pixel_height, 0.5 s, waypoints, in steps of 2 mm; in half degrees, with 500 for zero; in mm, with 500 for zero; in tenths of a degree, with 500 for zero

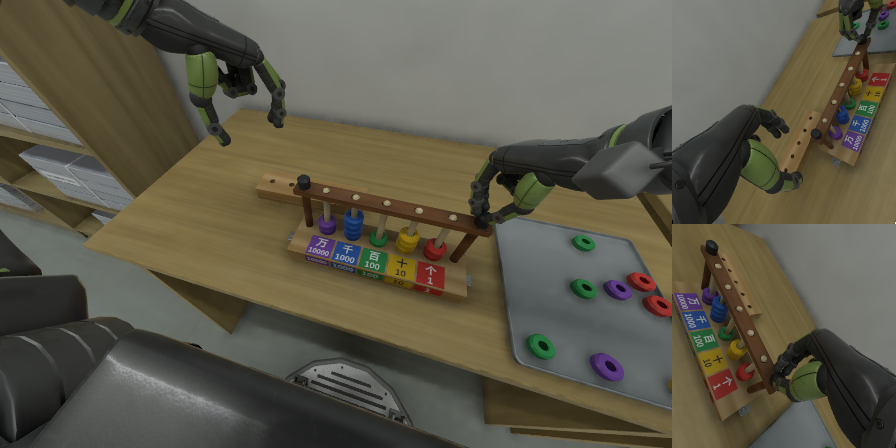R 216 255 227, -1 100 4, -32 -4 95, 6, tips 15 37 125, 23 56 125, 6 59 126, -10 41 66, -22 39 60. L -116 169 307, 3 100 2, -78 3 -62, 60, tips 15 -9 124, 24 -84 125, 6 -84 125, -10 -40 66, -21 -39 59. Base. Camera 1224, 0 78 63, 100 0 0

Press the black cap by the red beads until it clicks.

R487211484498500500494t500501500i500499500m500488495r500500499l500500500 L250124527500500500499t500499500i500500500m500500500r501500500l500499500 B499500500
